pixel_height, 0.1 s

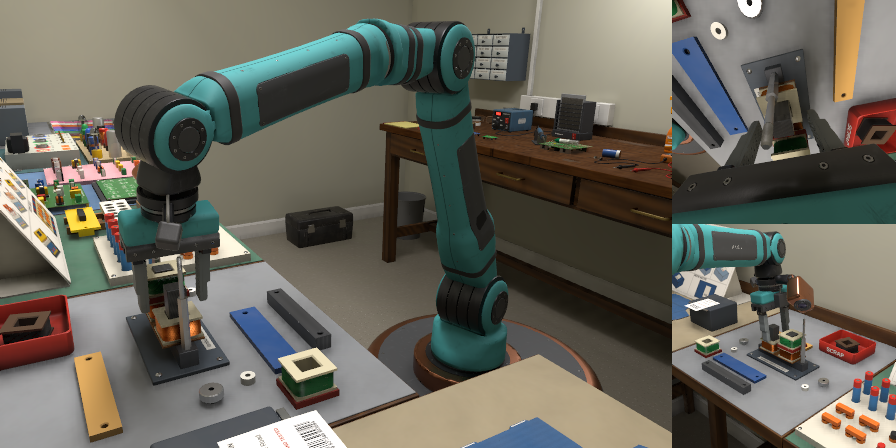R -209 310 653, -8 98 15, -88 0 -48, 63. Base. Camera 390, 0 31 95, 100 -1 0

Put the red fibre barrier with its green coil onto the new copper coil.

R169251140498500499503
